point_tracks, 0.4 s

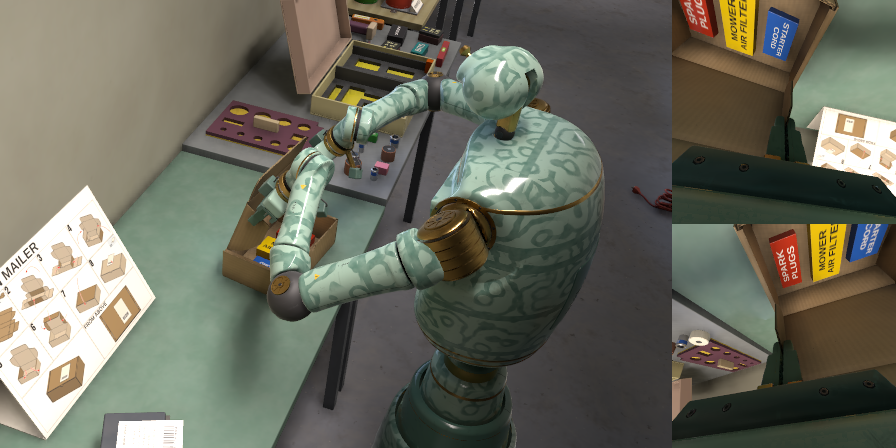R -74 -130 1997, -59 43 69, -51 47 -72, 2. L -176 -13 1829, -62 46 64, -35 56 -75, 2. Base. Camera 2115, 11 -79 -61
0: (333.3, 143.9, 1.915)
1: (306.3, 166.7, 2.005)
2: (301.4, 170.6, 1.989)
10: (286.3, 190.5, 1.753)
11: (252.4, 220.0, 1.821)
12: (256.7, 214.3, 1.838)
base: (0.000, 0.000, 0.000)

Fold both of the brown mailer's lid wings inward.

0: (356.4, 175.1, 1.935)
1: (318.4, 182.8, 2.015)
2: (314.3, 186.5, 2.000)
10: (311.1, 224.8, 1.770)
11: (266.0, 237.1, 1.830)
12: (270.1, 232.0, 1.845)
